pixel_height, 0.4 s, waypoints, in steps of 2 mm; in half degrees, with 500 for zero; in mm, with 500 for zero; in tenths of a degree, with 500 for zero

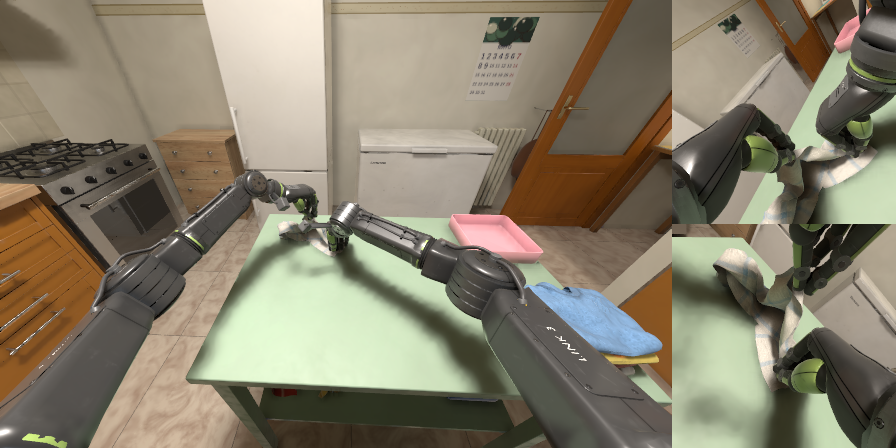R -8 493 547, 0 100 3, -18 -3 98, 0, tips 15 48 123, 22 54 127, 4 49 126, -13 47 122, -28 49 110. L -76 395 602, 26 94 23, -70 35 -62, 0, tips 15 -39 125, 22 -51 126, 7 -50 126, -13 -47 122, -28 -49 109. Base. Camera 1309, 0 58 81, 100 0 0

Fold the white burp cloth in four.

R333245415499500500500t506536478i496473487m502488493r500500500l500500500 L311213457500500500501t505456474i497524488m498512494r500500500l501500500 B500501500
